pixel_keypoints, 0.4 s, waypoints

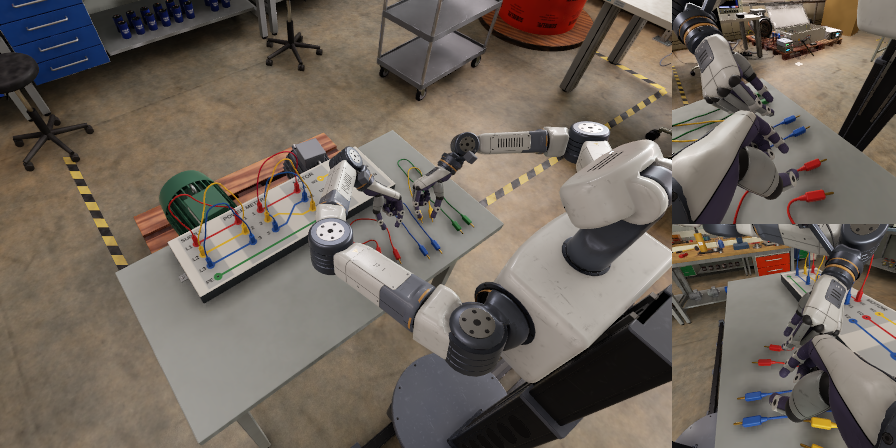R 263 -30 1198, 0 97 24, -100 2 -5, 13, tips 14 27 125, 15 67 126, 6 43 74, -10 40 66, -21 39 59. L 157 1 1192, 13 94 31, -97 19 -16, 13, tips 15 -27 124, 15 -67 125, 7 -44 75, -10 -40 66, -21 -39 60. Base. Camera 1043, 2 -59 -81

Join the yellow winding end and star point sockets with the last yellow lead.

R591422499592483499584483500t500500500i500500500m500500500r500500499l500500500 L549439499546502499559497500t500500500i500500500m500500499r500500500l500500500 B501402499
